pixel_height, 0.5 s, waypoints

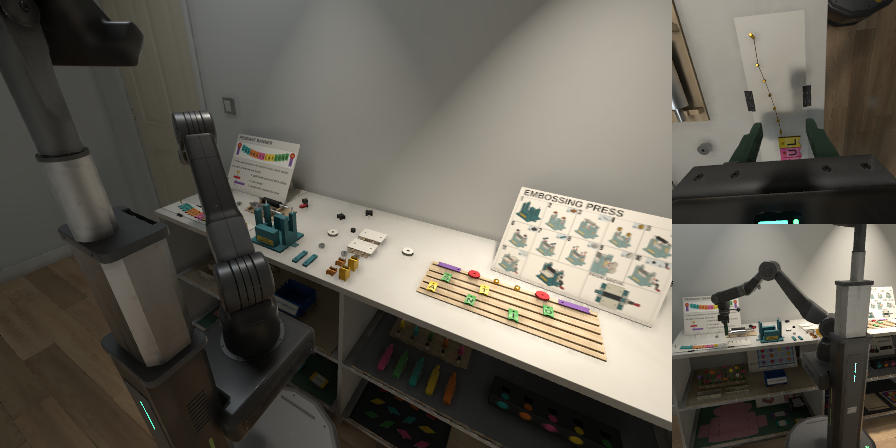R -494 564 1160, -1 100 1, -52 0 -85, 57. Base. Camera 654, 1 49 87, 100 -1 0

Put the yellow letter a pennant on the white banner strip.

R246194176500500500500 B500500500
